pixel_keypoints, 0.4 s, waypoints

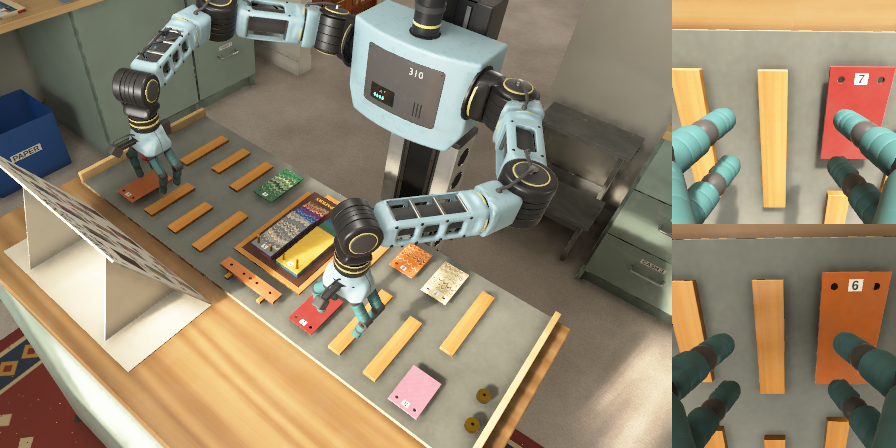R -395 -107 1164, -5 70 71, -78 -47 41, 63, tips 18 -40 131, 19 40 131, -19 40 131, -19 -40 131. L 17 158 939, -6 70 72, -78 -48 40, 63, tips 19 40 131, 19 -39 131, -19 -39 131, -19 39 131. Base. Camera 862, 6 -70 -71

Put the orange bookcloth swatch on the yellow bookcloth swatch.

R291361529314438527291413528t500501500i500500500m500500500r500500500 L514567500490611501528650499t500500500i500500500m500500500r500500500 B500500500
